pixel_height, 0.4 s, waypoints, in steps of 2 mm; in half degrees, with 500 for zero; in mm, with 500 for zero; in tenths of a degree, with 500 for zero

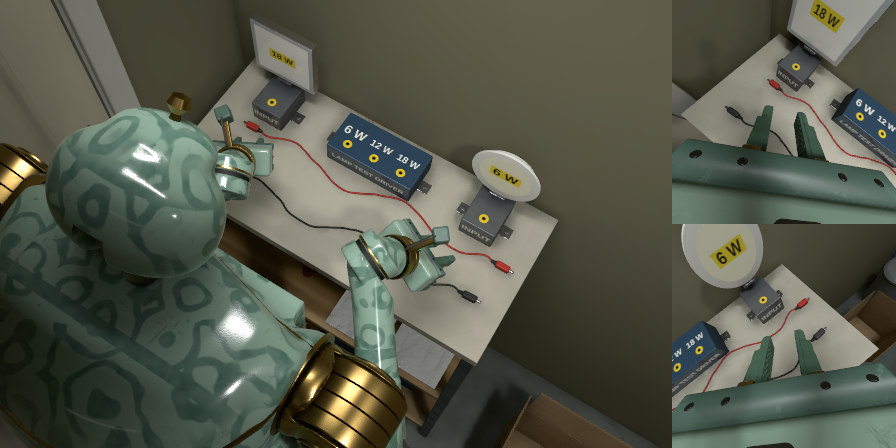R 178 1169 495, 61 70 36, 49 2 -87, 29. L -158 1170 707, 6 70 71, 100 -1 -7, 29. Base. Camera 2166, 0 91 42, 100 0 0

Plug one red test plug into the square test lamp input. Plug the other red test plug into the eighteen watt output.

R457247493498554510500 L254133492491446498500 B500500500
